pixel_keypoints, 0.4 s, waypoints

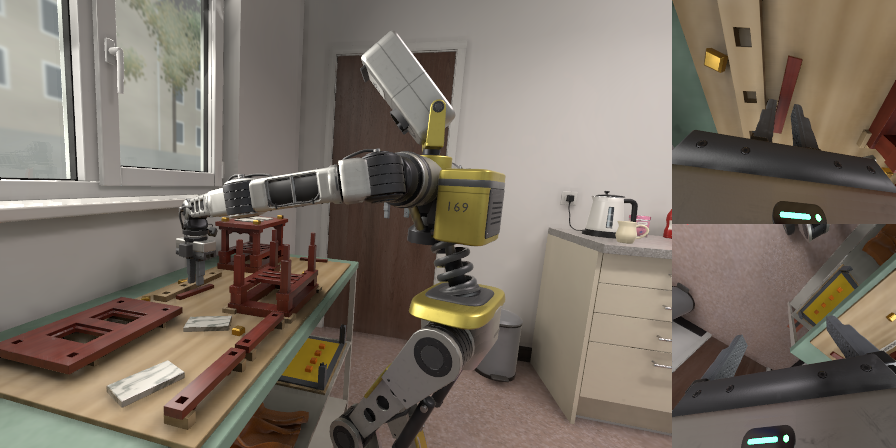R 241 -36 1255, -5 99 13, -77 4 -64, 110. L -412 164 935, -6 99 13, 91 10 -41, 22. Base. Camera 357, 5 -99 -13

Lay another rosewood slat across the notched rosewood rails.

R562439500 L360536503366598501354593504 B500500500
